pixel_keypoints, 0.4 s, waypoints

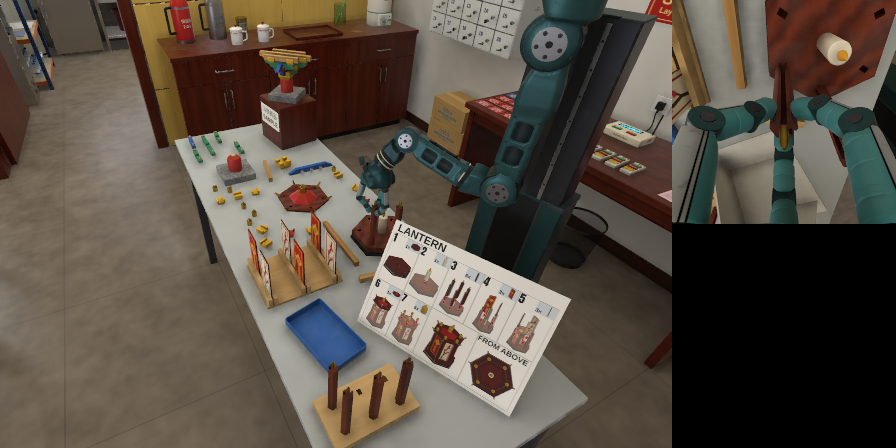R 118 -47 1220, -2 78 63, 100 3 -1, 15, tips 0 -16 152, 13 8 152, -14 8 152. Base. Camera 896, 2 -78 -62

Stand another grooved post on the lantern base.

R541419493531469494545471494t500497500i503502499m497502499 B500500500
